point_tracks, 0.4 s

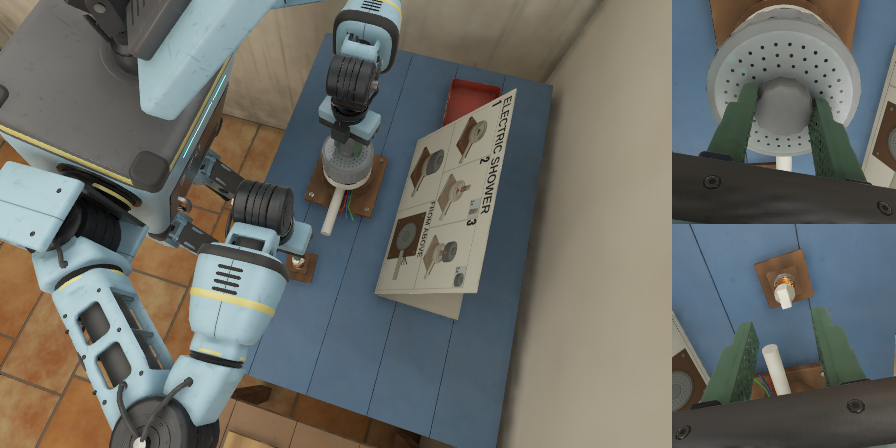R -96 49 764, 2 35 94, -95 -27 13, 40. L 26 -168 866, 1 35 94, 86 47 -18, 38. Base. Camera 920, -1 -34 -94
0: (273.5, 227.6, 0.652)
1: (299.1, 253.6, 0.761)
2: (269.3, 244.7, 0.768)
10: (348.6, 110.6, 0.754)
11: (359.0, 150.5, 0.861)
12: (335.6, 138.7, 0.871)
base: (0.000, 0.000, 0.000)

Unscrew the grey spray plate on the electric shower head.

0: (273.2, 227.6, 0.652)
1: (298.8, 253.5, 0.761)
2: (269.1, 244.6, 0.768)
10: (348.6, 110.6, 0.754)
11: (361.7, 151.9, 0.860)
12: (333.1, 137.4, 0.873)
